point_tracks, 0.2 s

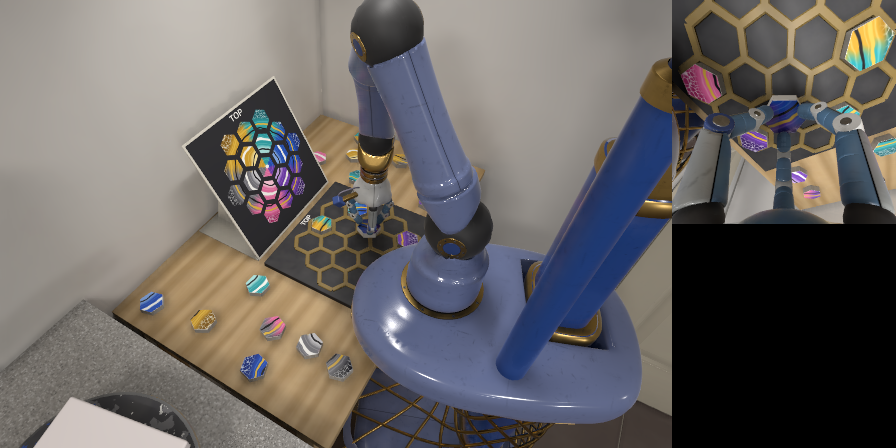R 81 -3 1101, 0 68 73, -1 -73 68, 34, tips 0 -23 146, 23 13 147, -23 13 147. Base. Camera 892, -1 -67 -74
0: (371.8, 184.8, 1.013)
1: (369.3, 230.0, 1.082)
2: (367.9, 213.8, 1.119)
3: (0.000, -0.023, 0.146)
4: (0.023, 0.013, 0.147)
5: (-0.023, 0.013, 0.147)
base: (0.000, 0.000, 0.000)

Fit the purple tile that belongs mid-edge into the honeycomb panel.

0: (388.8, 176.1, 1.034)
1: (382.6, 218.4, 1.109)
2: (386.7, 207.7, 1.134)
3: (0.000, -0.012, 0.142)
4: (0.007, 0.004, 0.140)
5: (-0.008, 0.005, 0.140)
